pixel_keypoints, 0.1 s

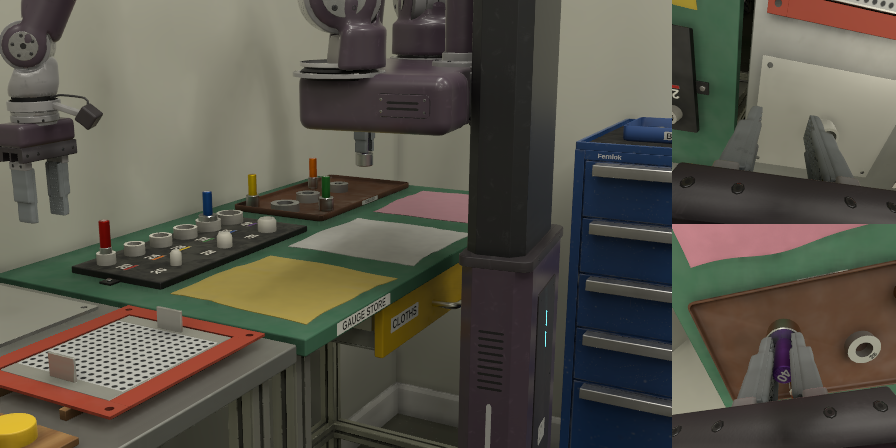R 63 -173 2028, 0 97 24, -51 21 -83, 18. L -402 -20 1254, 2 97 24, -51 21 -83, 44. Base. Camera 1262, -1 -97 -23

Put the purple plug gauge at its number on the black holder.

R523284491524364487520366494 L201348500 B500500500
